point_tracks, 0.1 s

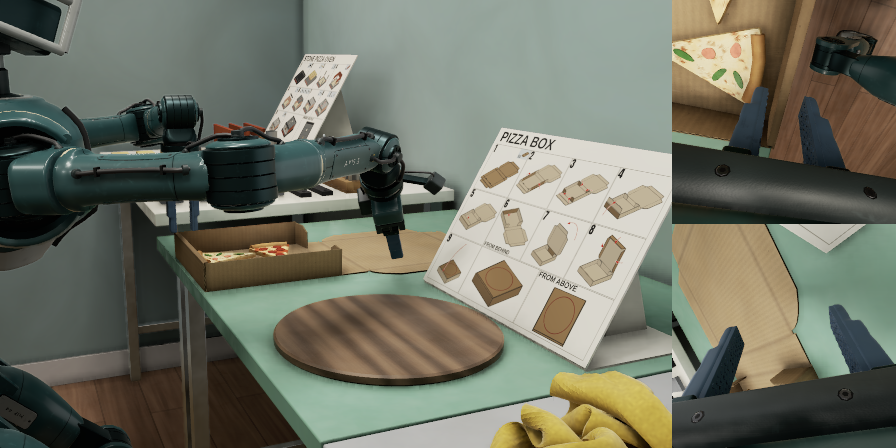R 100 15 1324, 19 61 77, 5 77 -63, 74. L -285 1 1432, 0 98 22, -92 9 -38, 28. Base. Camera 1198, 0 -98 -22
0: (382.9, 186.8, 1.232)
1: (390.2, 211.0, 1.353)
2: (395.7, 253.5, 1.294)
10: (179.6, 160.0, 1.405)
11: (169.6, 224.8, 1.422)
12: (195.2, 222.6, 1.441)
base: (0.000, 0.000, 0.000)

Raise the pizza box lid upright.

0: (385.2, 214.0, 1.245)
1: (396.1, 221.5, 1.369)
2: (406.9, 266.6, 1.325)
10: (181.0, 161.1, 1.397)
11: (171.0, 226.2, 1.416)
12: (196.7, 223.9, 1.434)
